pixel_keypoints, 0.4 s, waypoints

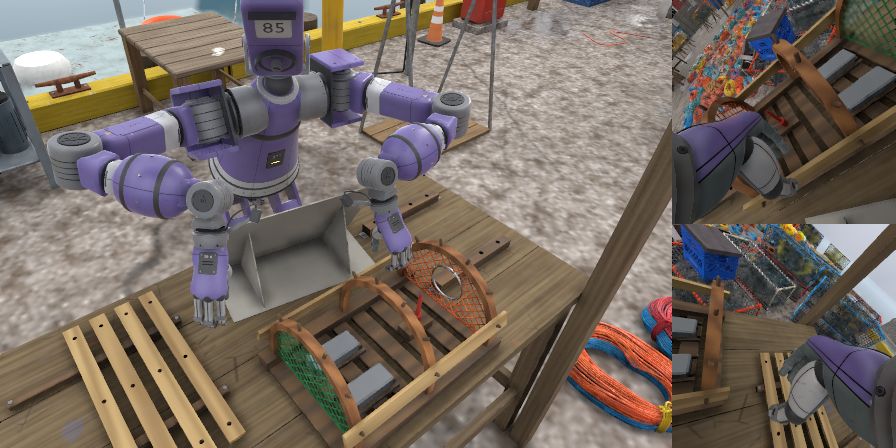R -224 164 959, -4 69 72, -1 72 -69, 45, tips 15 17 124, 21 77 125, 4 77 125, -13 77 122. L 113 79 1170, -14 55 82, -61 -70 36, 40, tips 15 -19 124, 21 -75 125, 4 -75 125, -12 -75 122. Base. Camera 962, 2 -77 -64

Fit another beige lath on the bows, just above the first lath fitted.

R293613484322655476301690480t500500500i500500500m500500500r500500500 L557492475536520479555551475t500503500i500498500m500498500r500498500 B500500500
